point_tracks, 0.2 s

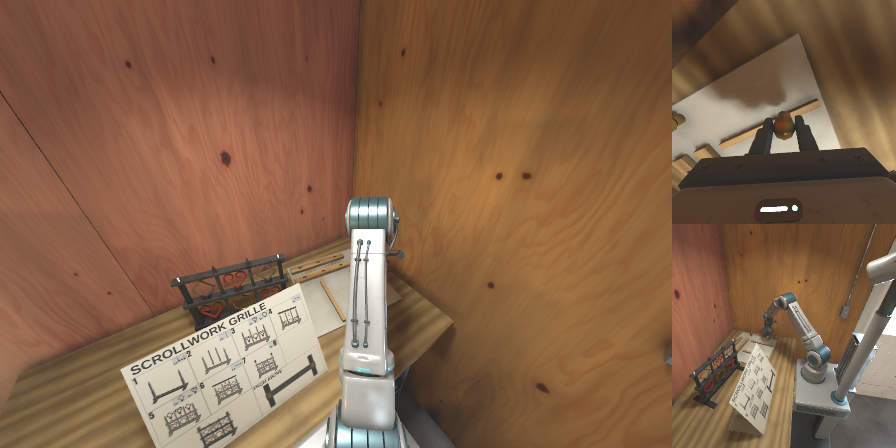R 161 239 934, 0 85 53, 9 53 -84, 31. Base. Camera 790, 0 -84 -54
0: (376.4, 258.5, 0.870)
1: (372.2, 275.9, 0.955)
2: (375.0, 285.0, 0.913)
base: (0.000, 0.000, 0.000)

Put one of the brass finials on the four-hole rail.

0: (363.5, 257.4, 0.844)
1: (359.8, 276.7, 0.924)
2: (363.4, 283.9, 0.890)
